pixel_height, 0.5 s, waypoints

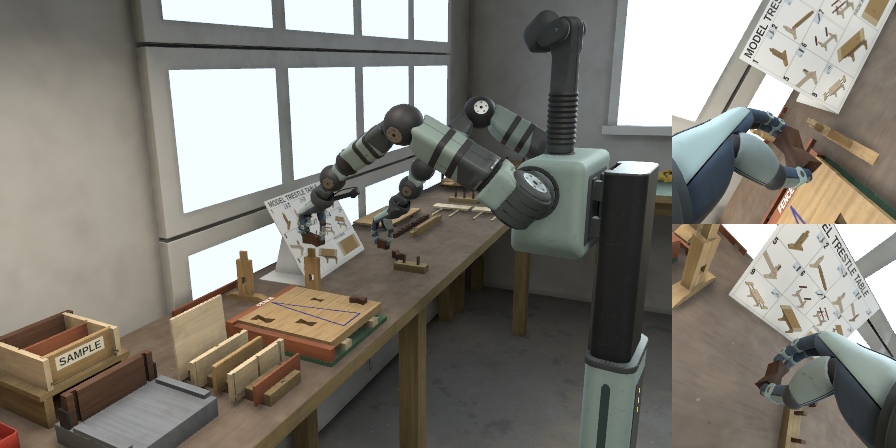R 127 498 1682, -1 100 -1, -70 0 72, 28, tips 14 19 105, 20 59 105, 5 59 105, -9 36 46. L -77 436 1549, -1 100 0, 70 1 -72, 52, tips 13 -9 105, 20 -73 105, 5 -73 105, -9 -36 46. Base. Camera 642, -1 25 97, 100 4 0

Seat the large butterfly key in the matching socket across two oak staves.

R380241143501500499485t504530489i498485496m500486494r500500500 L310236203501500499485t502467492i499516498m500517497r500500500 B526601605
